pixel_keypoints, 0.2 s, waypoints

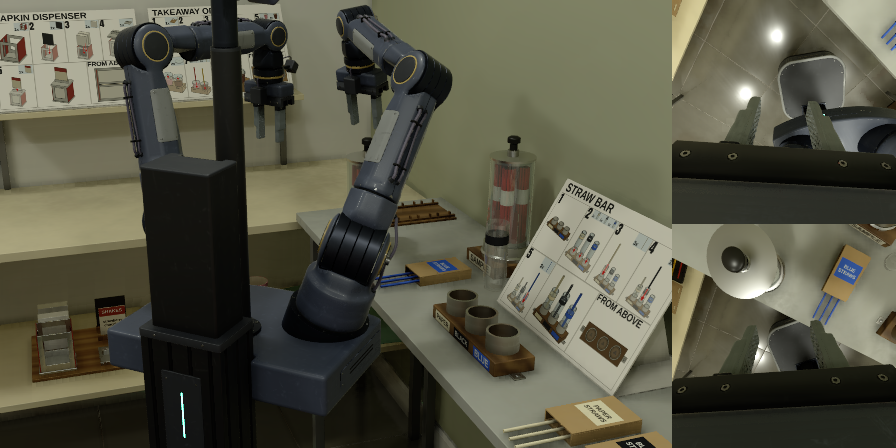R 68 -233 2014, 11 89 45, 77 21 -60, 54. L -149 -202 2023, 0 94 33, 78 20 -59, 48. Base. Camera 799, 0 -94 -33

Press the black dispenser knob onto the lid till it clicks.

done
